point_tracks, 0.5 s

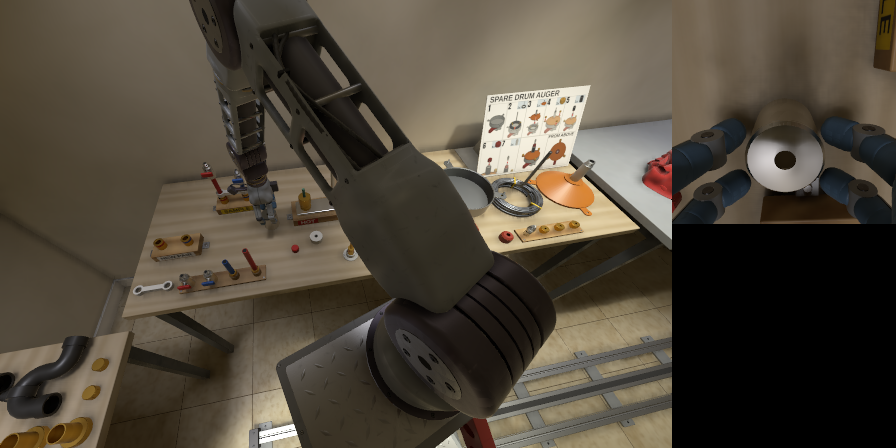R -225 -36 844, 0 59 81, -17 -79 58, 46, tips 19 -31 147, 18 31 147, -18 31 147, -18 -31 147. Base. Head -28 54. Camera 721, 0 -59 -81
0: (258.7, 186.9, 0.747)
1: (267.5, 220.1, 0.825)
2: (267.3, 204.9, 0.863)
3: (0.019, -0.031, 0.147)
4: (0.018, 0.031, 0.147)
5: (-0.018, 0.031, 0.147)
6: (-0.018, -0.031, 0.147)
base: (0.000, 0.000, 0.000)
head: (-0.481, 0.936)

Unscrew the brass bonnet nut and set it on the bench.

0: (260.6, 164.1, 0.688)
1: (269.5, 202.2, 0.766)
2: (270.4, 186.5, 0.805)
3: (0.019, -0.031, 0.146)
6: (-0.018, -0.032, 0.147)
head: (-0.483, 0.936)
